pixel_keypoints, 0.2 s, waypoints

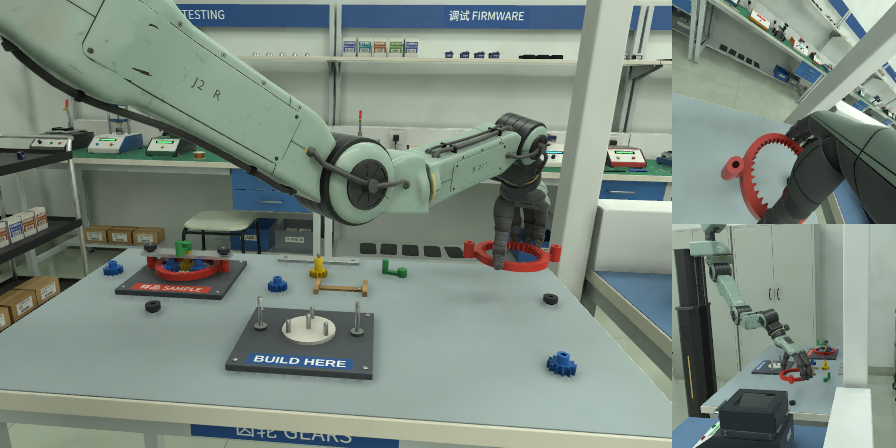R 338 52 920, -1 95 31, 58 -24 78, 115, tips 18 -18 145, 27 130 146, 5 130 148, -16 124 146. Base. Camera 415, 2 -96 -29

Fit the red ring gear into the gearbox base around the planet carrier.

R654446478636553476658523480t500510502i499489503m500494500r500498500 B500500500
